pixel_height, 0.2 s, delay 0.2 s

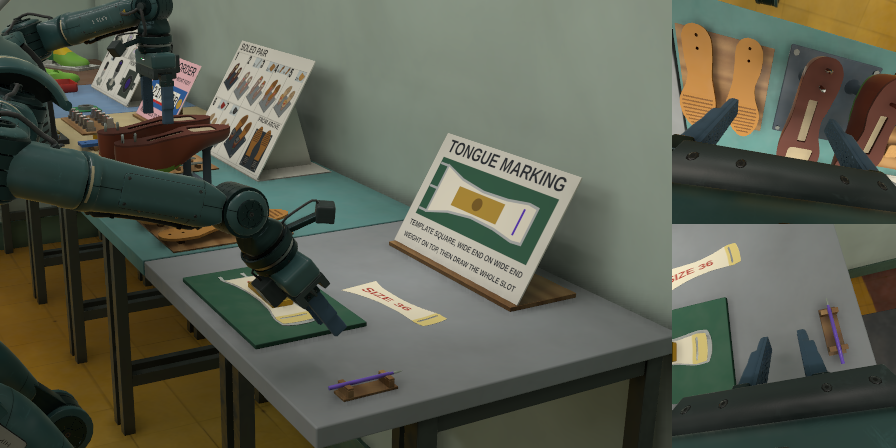R -7 507 1194, 53 80 28, 48 -1 -88, 34. L -350 376 1921, 0 100 0, -48 0 88, 110. Base. Camera 582, 0 30 95, 100 -1 0

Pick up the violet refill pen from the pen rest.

R348344071511500479496 L157112205 B500500500
